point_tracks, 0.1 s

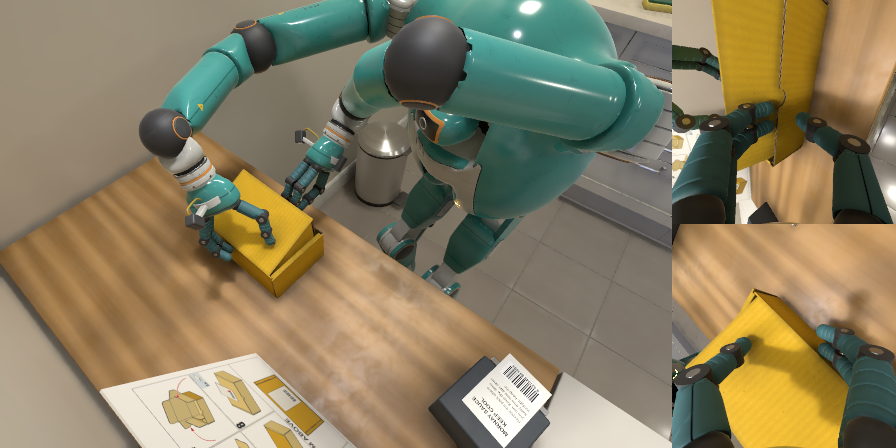R -165 38 668, 37 74 56, -93 27 26, 74, tips 0 -45 145, 12 43 146, -12 47 147. L -79 -43 746, -52 82 24, 42 0 91, 23, tips 0 21 145, 12 -19 146, -12 -19 146. Base. Camera 655, 1 -60 -80
0: (209.0, 192.7, 0.600)
1: (268.0, 237.0, 0.656)
2: (224.5, 249.8, 0.680)
3: (0.000, -0.045, 0.145)
4: (0.012, 0.043, 0.146)
5: (-0.012, 0.047, 0.147)
10: (326.6, 152.0, 0.716)
11: (302.1, 202.8, 0.765)
12: (291.2, 201.7, 0.726)
13: (0.000, 0.021, 0.145)
14: (0.012, -0.019, 0.146)
15: (-0.012, -0.019, 0.146)
base: (0.000, 0.000, 0.000)

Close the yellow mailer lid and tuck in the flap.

0: (212.2, 194.6, 0.601)
1: (269.5, 238.0, 0.663)
2: (226.0, 250.3, 0.683)
3: (0.000, -0.045, 0.146)
5: (-0.012, 0.045, 0.147)
10: (326.8, 144.8, 0.706)
11: (305.0, 196.8, 0.763)
12: (291.6, 196.3, 0.717)
13: (0.000, 0.024, 0.145)
14: (0.012, -0.023, 0.146)
15: (-0.012, -0.026, 0.147)
